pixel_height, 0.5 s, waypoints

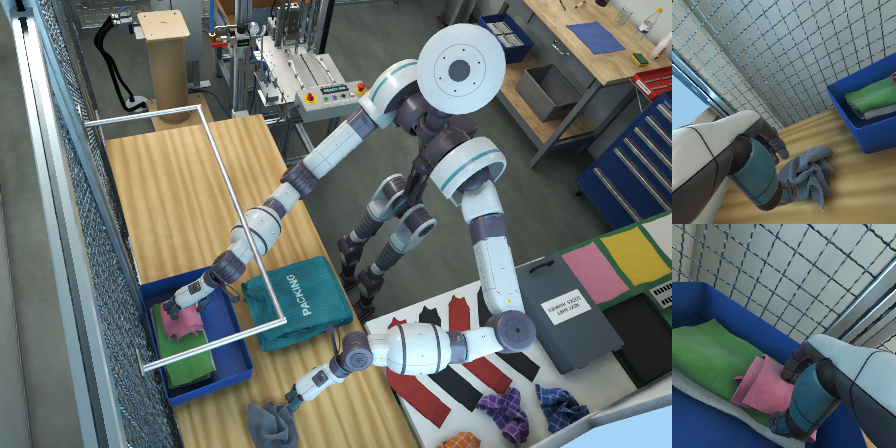R -205 1589 639, -13 99 -5, -91 -14 -38, 60, tips 21 18 154, 30 99 155, 6 99 155. L 179 1479 356, -11 99 -9, 76 14 64, 40, tips 21 -28 153, 30 -88 155, 6 -88 154. Base. Camera 1669, 16 82 55, 98 -19 0

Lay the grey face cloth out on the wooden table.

R187309083500500500501t500499500i500499500m500499500 L301394190500500500501t500501500i500500500m500500500 B500500500
